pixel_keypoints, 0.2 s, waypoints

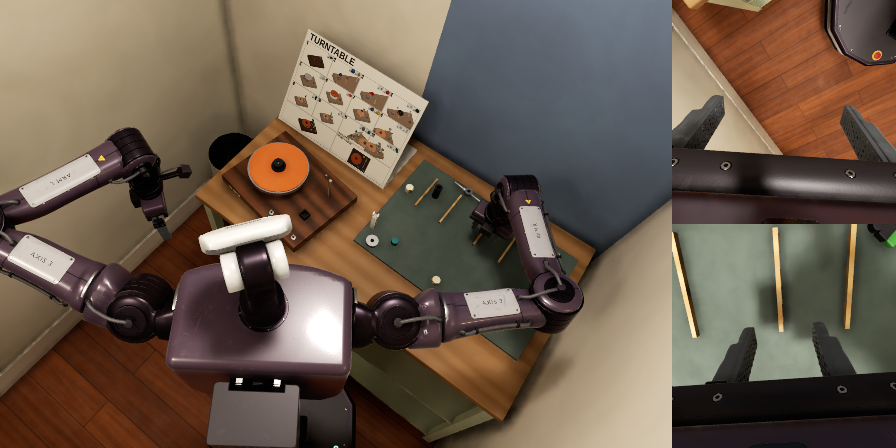R 412 20 1386, 4 33 94, 80 55 -23, 52. L -427 -24 1236, -6 47 88, 32 85 -43, 110. Base. Camera 1293, 6 -47 -88

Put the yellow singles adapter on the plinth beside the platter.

R676494504655504504676527502 L314446500 B500500500
